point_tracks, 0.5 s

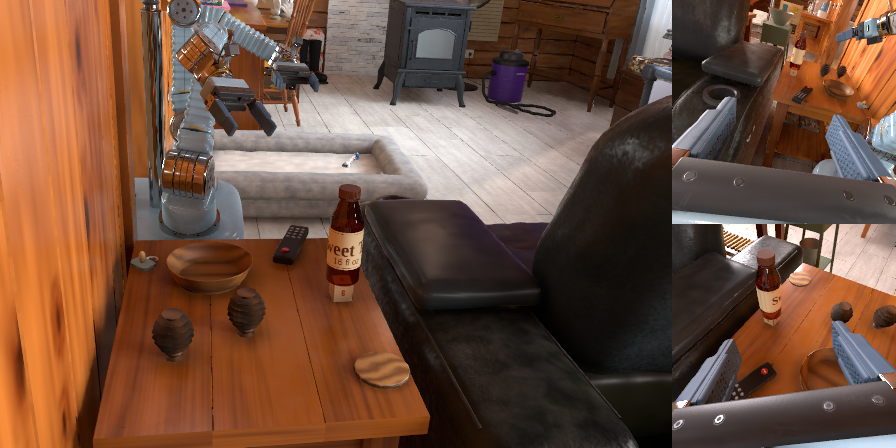R -170 -193 1299, 55 75 -36, -65 10 -76, 94. L -107 -393 1843, 27 54 -79, -95 1 -31, 94. Camera 645, 7 -91 -40
0: (220.9, 85.8, 1.343)
1: (270.3, 126.8, 1.342)
2: (227.8, 126.2, 1.256)
10: (288.3, 69.3, 1.939)
11: (277.8, 83.3, 1.825)
12: (316.7, 85.4, 1.861)

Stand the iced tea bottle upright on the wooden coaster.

0: (268.1, 125.5, 1.316)
1: (319.0, 165.7, 1.304)
2: (272.5, 172.0, 1.232)
10: (288.3, 69.3, 1.939)
11: (277.7, 83.2, 1.825)
12: (316.6, 85.3, 1.861)
